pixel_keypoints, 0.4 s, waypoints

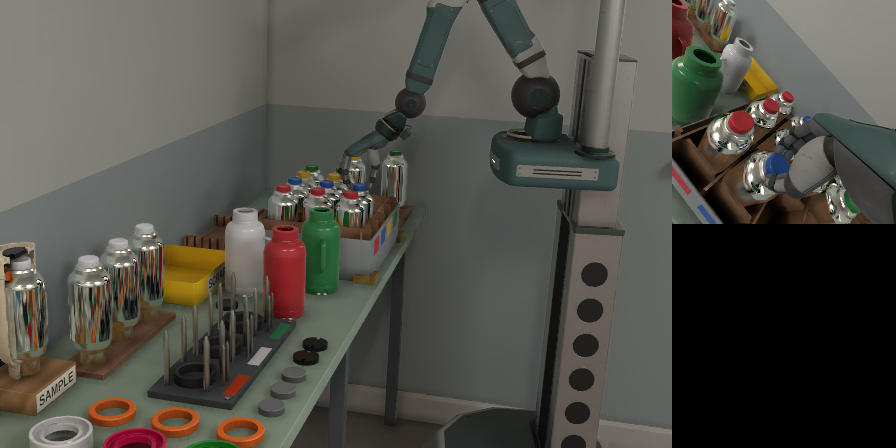R 57 -100 2180, -5 96 27, -100 -6 4, 28, tips 16 24 124, 24 67 125, 6 68 125. Base. Camera 689, 4 -96 -27

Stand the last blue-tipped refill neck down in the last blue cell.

R525363499536435499507432499t500486500i500516500m500514500 B500500500
